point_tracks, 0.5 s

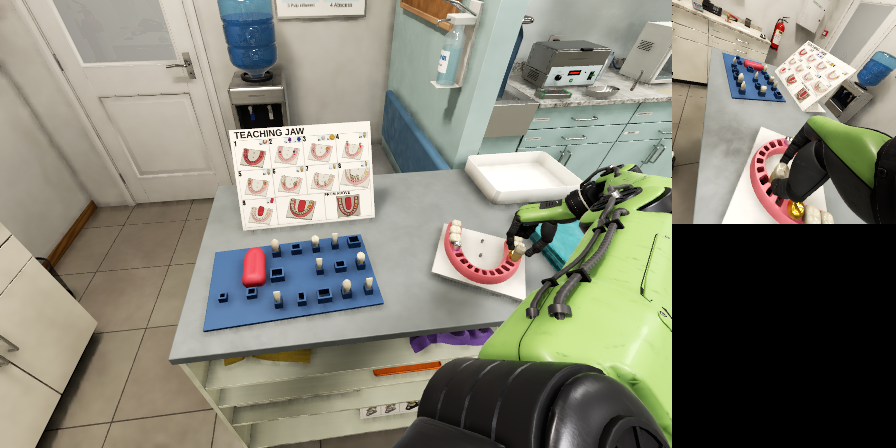R 435 56 727, -7 81 58, -83 -37 42, 12, tips 15 27 124, 15 63 125, 7 44 68, -10 41 60. Base. Head -42 42. Camera 658, 0 -75 -67
0: (542.6, 203.9, 0.657)
1: (526.3, 249.6, 0.720)
2: (511.9, 244.2, 0.734)
3: (0.015, 0.027, 0.124)
4: (0.015, 0.063, 0.125)
5: (0.007, 0.044, 0.068)
6: (-0.010, 0.041, 0.060)
base: (0.000, 0.000, 0.000)
head: (-0.732, 0.733)

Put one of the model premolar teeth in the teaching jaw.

0: (541.1, 203.7, 0.658)
1: (522.6, 248.4, 0.724)
2: (513.5, 245.0, 0.732)
3: (0.016, 0.031, 0.124)
4: (0.016, 0.059, 0.125)
5: (0.007, 0.044, 0.069)
6: (-0.010, 0.041, 0.061)
base: (0.116, -0.009, -0.158)
